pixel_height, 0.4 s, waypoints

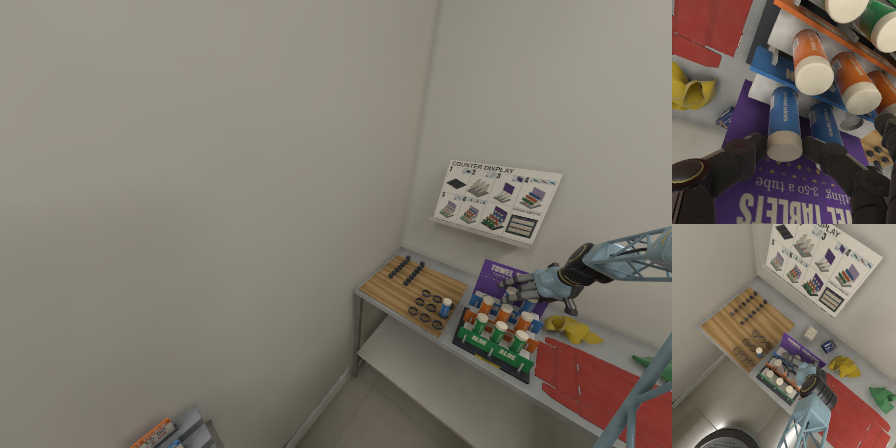R 721 614 605, 10 89 44, -97 -1 25, 29, tips 0 -27 176, 30 95 176, 0 26 178, -30 95 176. Base. Camera 854, 0 46 89, 100 0 0

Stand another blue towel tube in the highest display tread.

R532296239500500500504t500498500i500500500m500502500r500500500 B500500500
